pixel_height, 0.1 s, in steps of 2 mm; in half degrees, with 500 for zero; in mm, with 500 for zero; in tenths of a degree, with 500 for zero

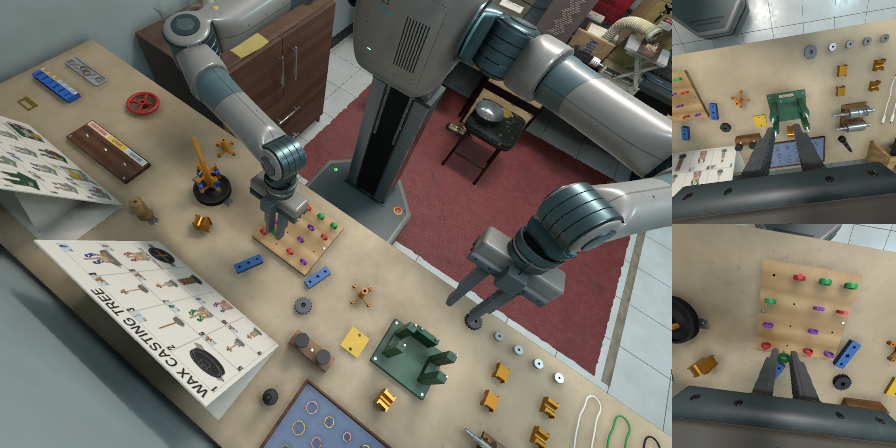R -61 767 373, -9 99 -12, 81 0 -58, 21. L 311 576 146, -15 96 -21, 81 0 -58, 35. Base. Camera 1696, 11 88 46, 99 -12 0

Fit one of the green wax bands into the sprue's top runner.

R264207481501500499479 B500500500
